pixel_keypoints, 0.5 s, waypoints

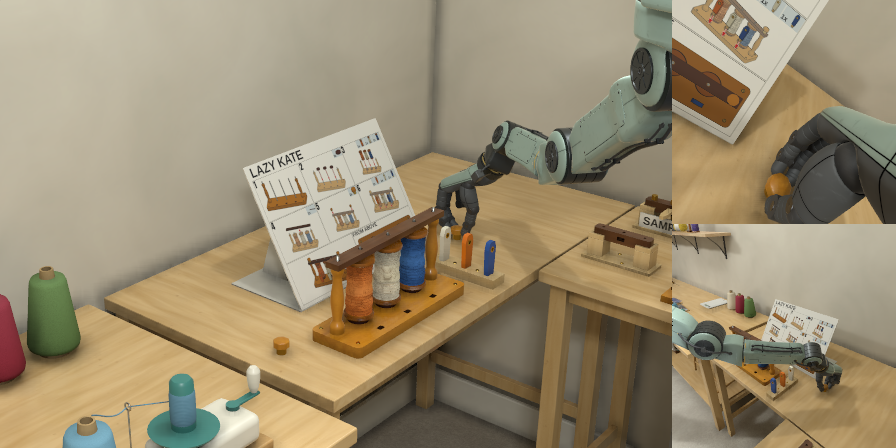R 272 6 2488, 0 92 39, -69 -29 67, 21, tips 19 34 149, 30 75 150, 8 73 149, -14 49 71. Base. Camera 1013, 1 -92 -39

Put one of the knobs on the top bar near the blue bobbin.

R623398493625476495615472491t501512497i499494498m500495498r500502495 B500500500
